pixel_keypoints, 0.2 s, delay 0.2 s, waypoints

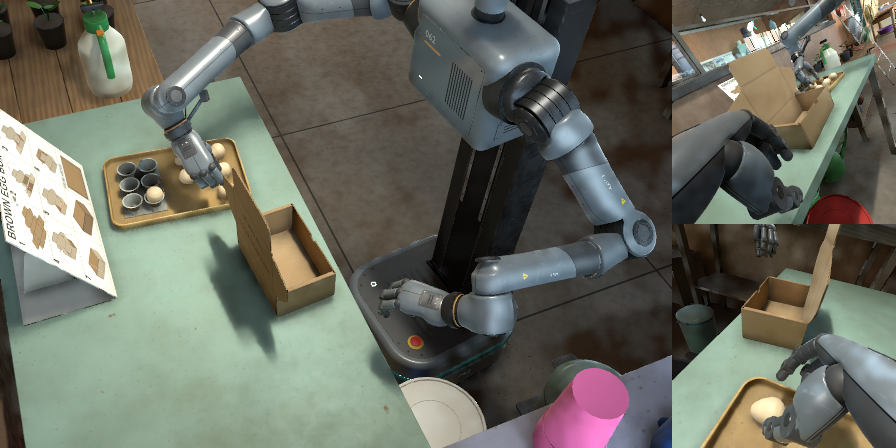R -272 -110 1684, 35 45 82, 33 76 -56, 28, tips 17 15 124, 26 77 125, 6 44 75, -13 40 67. L 133 163 1426, -28 36 89, 88 47 9, 31, tips 17 -23 124, 26 -71 125, 6 -70 124, -15 -71 121. Base. Camera 2080, 4 -64 -76

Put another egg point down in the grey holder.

R359402514383432512386451514t500500500i499499500m500500500r500500500 L589595500575628500555612500t500499499i500501500r500500500 B500500500
